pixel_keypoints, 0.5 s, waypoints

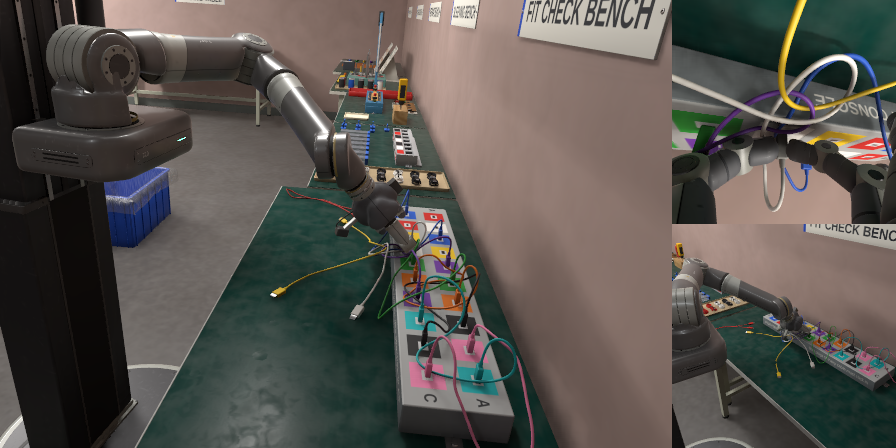R 160 43 1108, 59 63 50, -25 -44 86, 6, tips 0 -17 159, 30 109 169, 0 12 161, -30 109 169. Base. Camera 1280, 6 -92 -39

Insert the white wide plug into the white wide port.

R512442453549506449542492463t500493498i500516487m500510500r500516488 B500500500
